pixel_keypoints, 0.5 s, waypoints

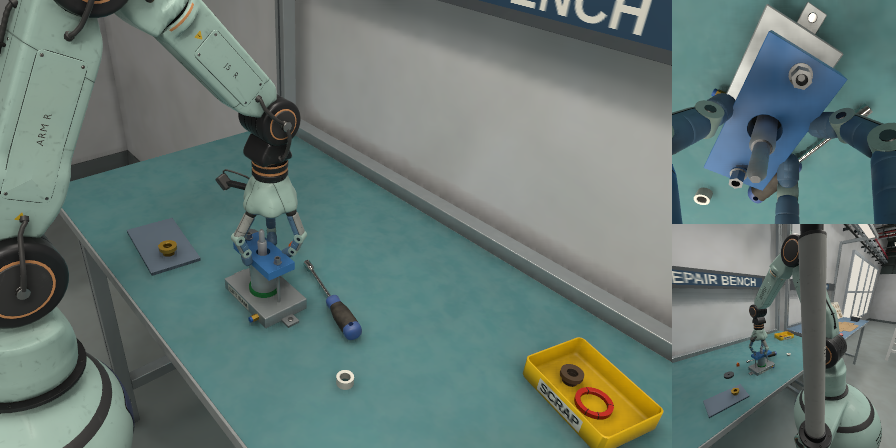R -115 45 1059, -5 84 54, 78 -31 54, 51, tips 0 -47 147, 20 16 144, -21 16 144. Base. Camera 1591, 3 -83 -55

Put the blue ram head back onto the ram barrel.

R434448500407553488461520511t500483500i529514502m472513502
